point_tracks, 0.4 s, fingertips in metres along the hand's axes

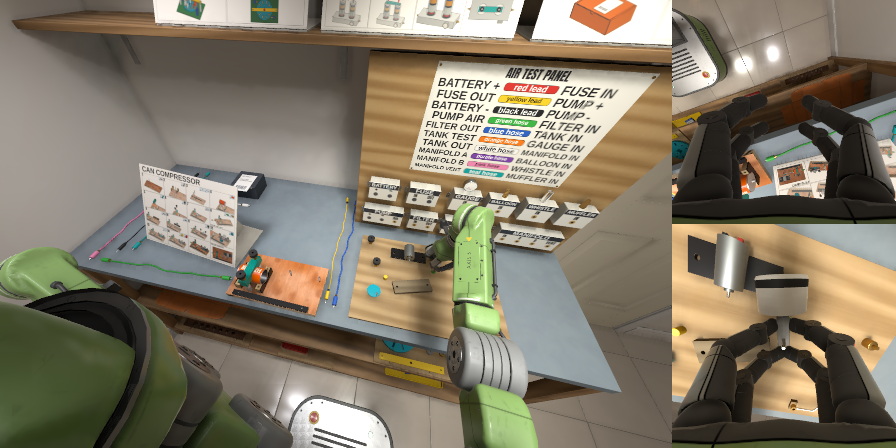R 342 132 778, 3 55 83, 100 -10 2, 9, tips 19 -13 146, 18 12 147, -18 5 145, -18 -5 145. L -532 240 590, -10 62 78, -84 -47 26, 37, tips 18 27 146, 18 -27 147, -18 -26 146, -18 26 146. Base. Camera 747, 0 -67 -74
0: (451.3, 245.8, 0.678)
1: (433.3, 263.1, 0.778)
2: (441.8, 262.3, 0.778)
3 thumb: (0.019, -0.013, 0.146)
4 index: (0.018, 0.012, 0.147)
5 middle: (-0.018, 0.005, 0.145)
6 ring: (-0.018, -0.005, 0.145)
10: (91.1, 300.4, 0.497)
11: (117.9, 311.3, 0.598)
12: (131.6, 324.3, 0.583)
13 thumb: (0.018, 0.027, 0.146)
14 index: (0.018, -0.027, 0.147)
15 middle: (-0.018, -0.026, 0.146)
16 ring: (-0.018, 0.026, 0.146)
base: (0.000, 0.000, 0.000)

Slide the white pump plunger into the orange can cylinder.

0: (413.2, 253.2, 0.657)
1: (401.6, 265.9, 0.764)
2: (407.0, 263.5, 0.766)
3 thumb: (0.019, -0.001, 0.141)
4 index: (0.018, -0.006, 0.139)
5 middle: (-0.018, -0.008, 0.138)
6 ring: (-0.018, 0.009, 0.138)
10: (91.1, 300.4, 0.497)
11: (117.9, 311.2, 0.598)
12: (131.6, 324.4, 0.582)
13 thumb: (0.018, 0.026, 0.146)
15 middle: (-0.018, -0.027, 0.147)
16 ring: (-0.018, 0.027, 0.146)
